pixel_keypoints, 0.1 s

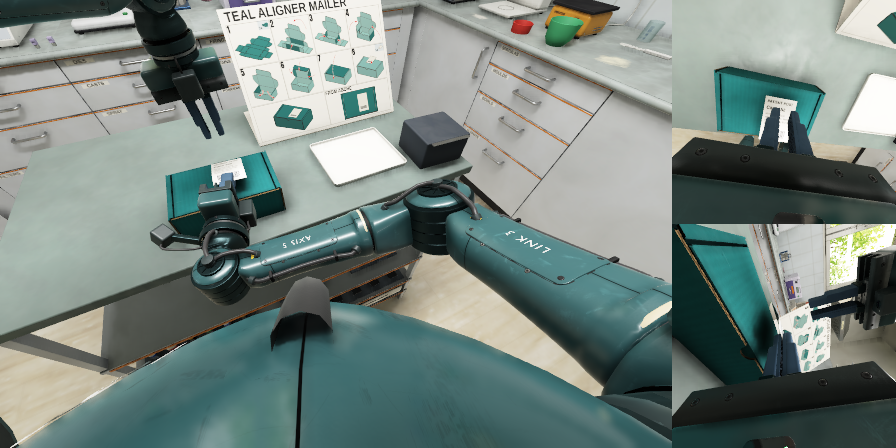R -199 -79 497, -23 -72 66, -1 -67 -74, 0. L -230 -177 501, 6 59 80, 92 -34 19, 13. Base. Head -5 52. Camera 1322, 0 -62 -79

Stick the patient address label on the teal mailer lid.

R391504501395442505391426497 L344253501 B500500500 E500500
